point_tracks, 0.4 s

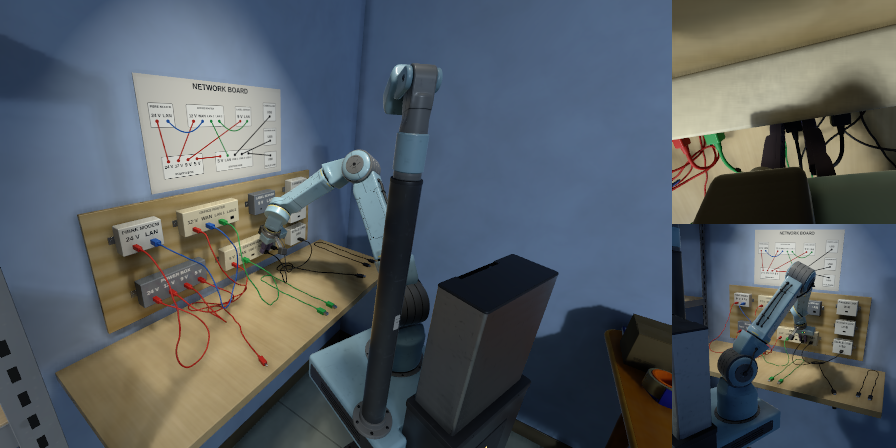R -276 98 1161, -41 74 53, 56 -26 79, 17. Base. Camera 1496, 6 -93 -36
0: (272.0, 225.6, 1.097)
1: (259.0, 250.4, 1.147)
2: (266.1, 247.2, 1.175)
base: (0.000, 0.000, 0.000)

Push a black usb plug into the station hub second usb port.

0: (271.8, 225.4, 1.095)
1: (257.5, 251.0, 1.139)
2: (267.6, 246.5, 1.180)
